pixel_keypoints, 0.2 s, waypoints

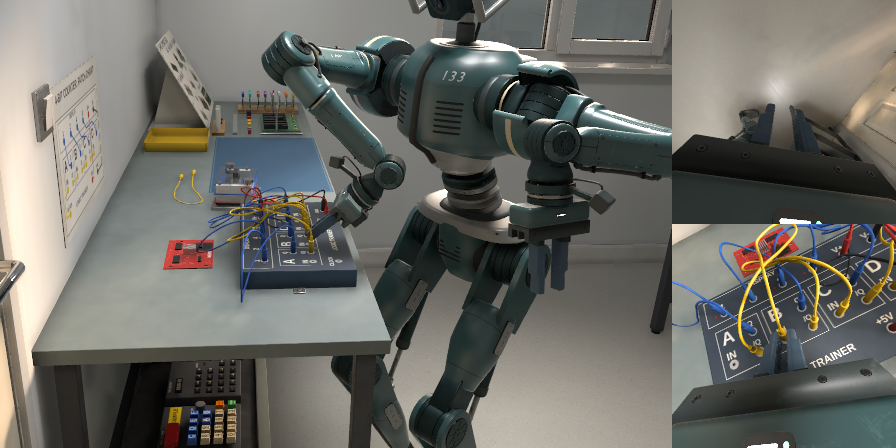R -46 16 1499, -74 58 34, 14 -35 93, 10. L 312 87 1046, 4 98 21, -91 12 -39, 26. Base. Camera 628, 4 -93 -36

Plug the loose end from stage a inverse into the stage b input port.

R520464501477517504479511498 L711467500696590500721583499 B500500500
